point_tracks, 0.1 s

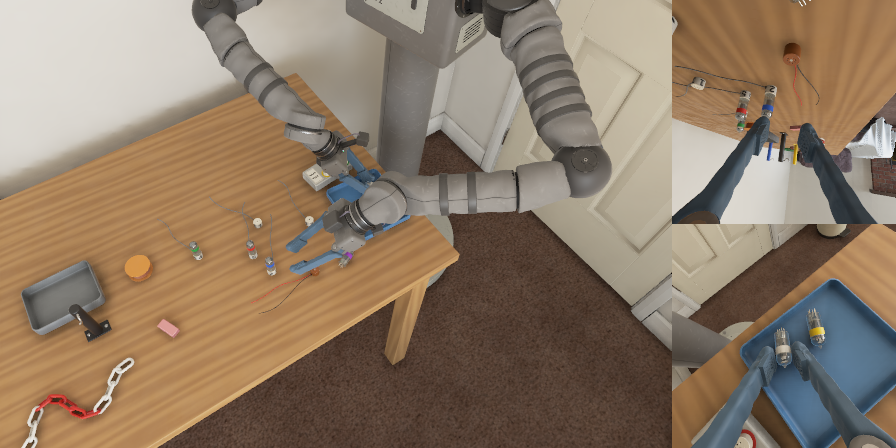R 78 -100 1262, 58 45 67, -1 84 -55, 21. L -83 70 1069, -74 48 46, 20 82 -53, 37. Camera 1030, -1 -55 -84
0: (338.2, 157.1, 1.181)
1: (365.8, 176.5, 1.273)
2: (366.2, 189.4, 1.250)
10: (338.2, 229.0, 1.014)
11: (298.3, 267.8, 1.054)
12: (294.0, 244.7, 1.085)

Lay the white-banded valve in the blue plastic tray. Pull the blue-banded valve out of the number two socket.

0: (338.2, 157.2, 1.181)
1: (365.7, 174.9, 1.277)
2: (366.2, 191.3, 1.248)
10: (338.1, 229.2, 1.014)
11: (298.2, 267.9, 1.054)
12: (293.9, 244.8, 1.085)
